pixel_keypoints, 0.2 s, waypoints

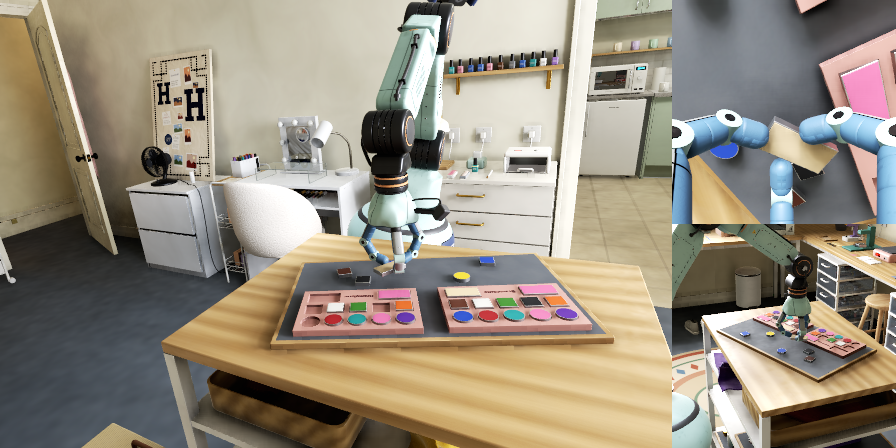R 112 80 777, 9 94 33, -86 24 -44, 28, tips 0 -21 131, 20 9 132, -21 9 133. Base. Camera 384, -9 -94 -33

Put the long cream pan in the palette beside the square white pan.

R508492450522584440503588465t500502499i492498496m508498496 B500500500
